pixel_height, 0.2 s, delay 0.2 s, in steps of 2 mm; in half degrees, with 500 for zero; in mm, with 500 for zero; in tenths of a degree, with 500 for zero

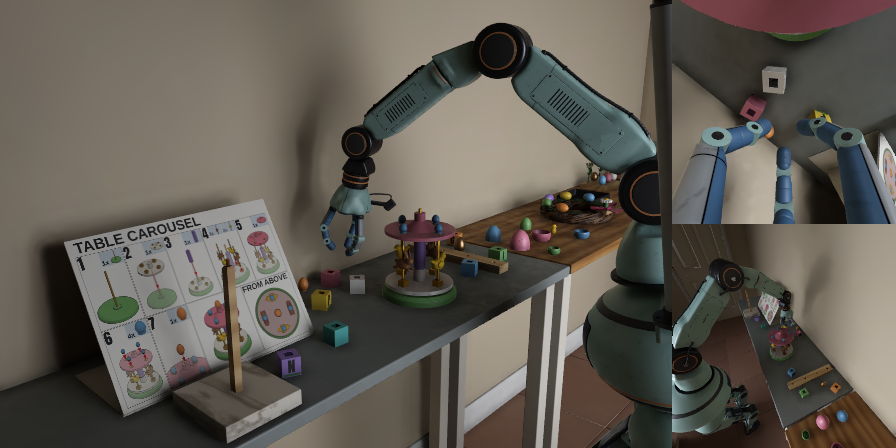R 8 429 1385, -18 98 9, -44 0 -90, 34, tips 0 -25 147, 21 13 146, -22 12 147. Base. Camera 1354, -1 26 97, 100 2 0

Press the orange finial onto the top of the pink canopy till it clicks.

R315264435506490508499t500499500i500500500m501501500
